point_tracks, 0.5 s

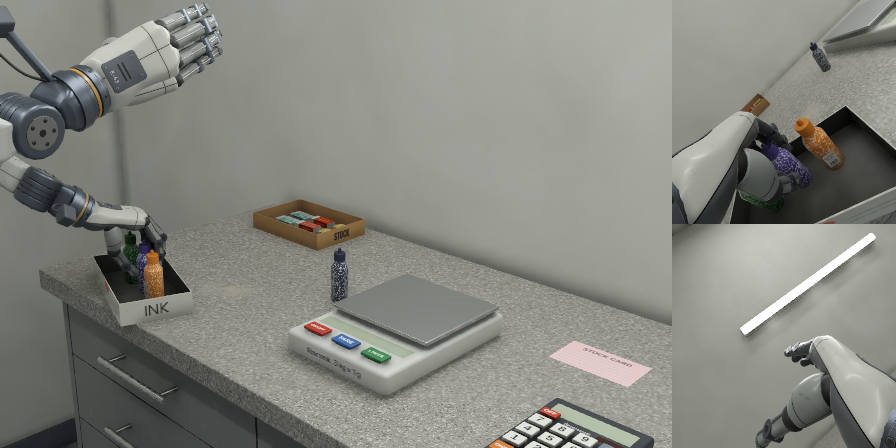R -208 -225 990, 9 -39 92, 90 -35 -24, 96, tips 15 -12 123, 21 106 124, 4 106 125, -13 107 122, -28 104 102. L -332 71 1450, 28 86 43, -86 43 -30, 26, tips 15 -25 124, 21 -66 125, 3 -67 125, -12 -60 121, -28 -62 109. Camera 595, 1 -95 -32
0: (127.6, 54.4, 0.880)
1: (118.7, 53.5, 1.004)
2: (202.1, 13.6, 0.976)
3: (0.015, -0.012, 0.123)
4: (0.021, 0.106, 0.124)
5: (0.004, 0.106, 0.125)
6: (-0.013, 0.107, 0.122)
7: (-0.028, 0.104, 0.102)
10: (117.2, 203.9, 1.398)
11: (131.8, 269.6, 1.443)
12: (156.4, 257.9, 1.457)
13: (0.015, -0.025, 0.124)
14: (0.021, -0.066, 0.125)
15: (0.003, -0.067, 0.125)
16: (-0.012, -0.060, 0.121)
17: (-0.028, -0.062, 0.109)

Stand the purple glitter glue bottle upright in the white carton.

0: (127.7, 54.3, 0.880)
1: (118.8, 53.4, 1.004)
2: (202.2, 13.5, 0.976)
10: (117.0, 202.1, 1.398)
11: (124.5, 271.2, 1.439)
12: (163.0, 252.9, 1.460)
13: (0.015, -0.013, 0.124)
14: (0.021, -0.081, 0.125)
15: (0.003, -0.081, 0.125)
16: (-0.013, -0.078, 0.121)
17: (-0.028, -0.082, 0.109)
